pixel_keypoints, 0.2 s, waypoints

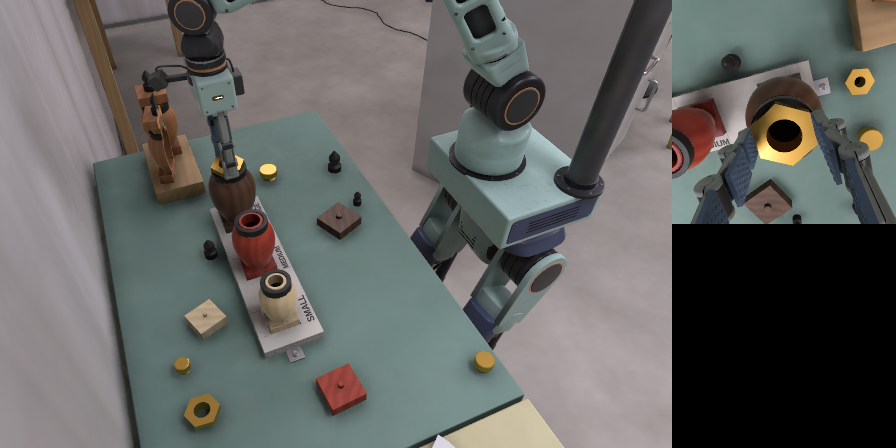R -203 -122 971, 1 71 70, -40 -64 66, 53. Base. Camera 1673, 0 -71 -70

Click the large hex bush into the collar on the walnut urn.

R378316501396421496383382505 B500500500
